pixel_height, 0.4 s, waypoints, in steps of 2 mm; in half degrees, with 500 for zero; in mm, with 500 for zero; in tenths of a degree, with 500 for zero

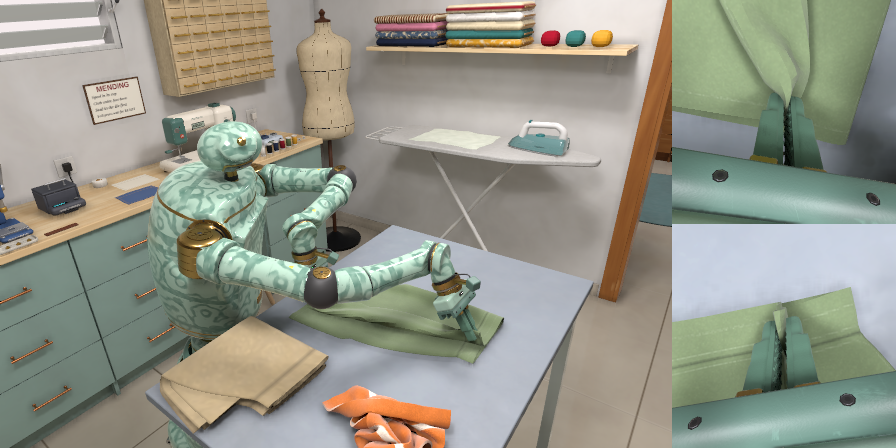R 291 743 894, 41 85 -33, -63 0 -78, 6. L -99 741 1067, 11 99 -8, -62 1 -79, 4. Base. Camera 1598, -2 43 90, 100 5 0

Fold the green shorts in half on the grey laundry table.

R471334426500500500501 L313302423500500500496 B500499500
